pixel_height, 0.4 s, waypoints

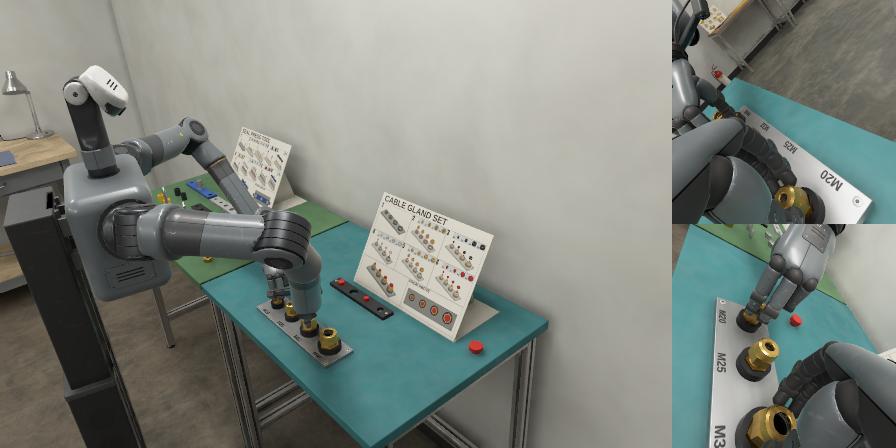R -159 898 1222, 0 100 0, -3 0 100, 30, tips 16 22 123, 26 69 124, 6 68 124, -13 41 58. L -263 899 1357, 1 100 1, -32 -1 95, 18, tips 17 -30 123, 25 -64 124, 6 -64 124, -13 -41 58. Base. Camera 959, -4 45 89, 100 9 0

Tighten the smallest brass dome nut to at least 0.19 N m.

R307317059499595500485t502515497i499494499m500494498r500500500 L275292059499595501485t501487497i500505499m500506498r500500500
